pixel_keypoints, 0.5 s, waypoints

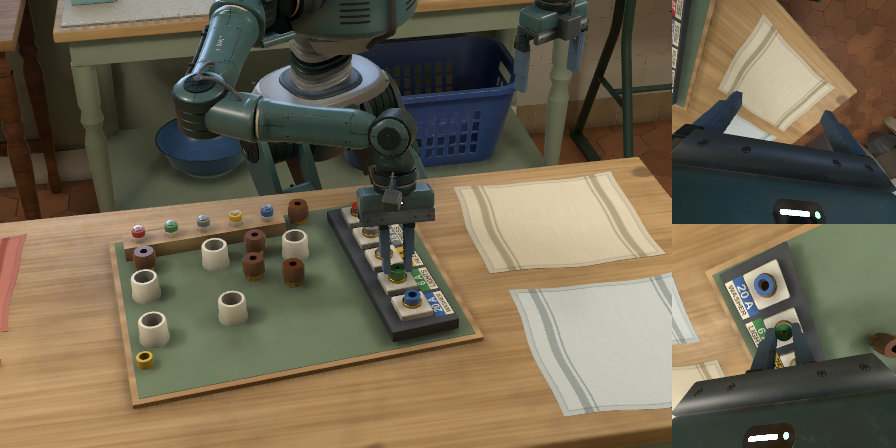R 94 61 1603, 5 94 35, -99 9 -10, 22. L 349 -248 1727, 2 83 56, 81 -35 48, 110. Base. Camera 1849, -2 -83 -56

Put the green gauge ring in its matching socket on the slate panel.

R558450501570560501549563502 B500500500
